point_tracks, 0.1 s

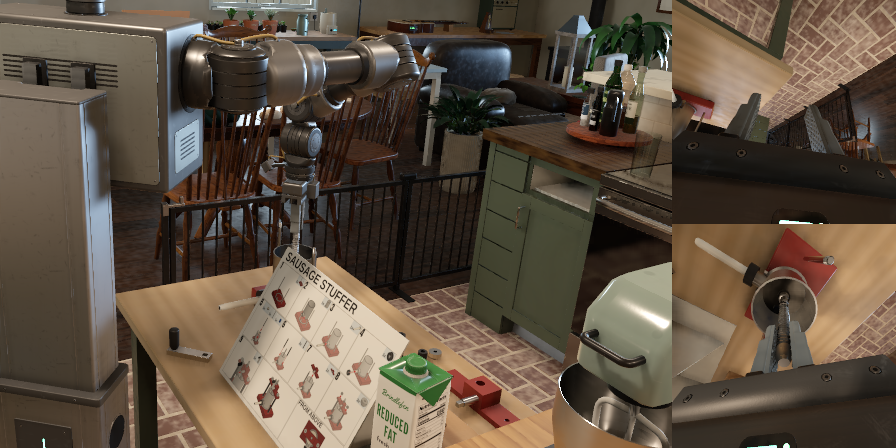R -92 5 1702, -7 93 36, 24 -33 91, 15. L -598 47 1657, 26 69 68, -77 -28 58, 56. Base. Camera 852, 7 -93 -36
0: (298.2, 176.4, 1.659)
1: (293.5, 227.6, 1.686)
2: (297.9, 222.6, 1.718)
10: (46.0, 206.5, 1.575)
11: (64.6, 238.7, 1.678)
12: (83.2, 248.3, 1.635)
base: (0.000, 0.000, 0.000)

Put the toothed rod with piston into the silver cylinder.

0: (297.9, 177.1, 1.662)
1: (294.5, 227.2, 1.695)
2: (297.1, 224.4, 1.713)
10: (45.7, 206.5, 1.575)
11: (64.4, 238.7, 1.678)
12: (83.0, 248.3, 1.635)
base: (0.000, 0.000, 0.001)
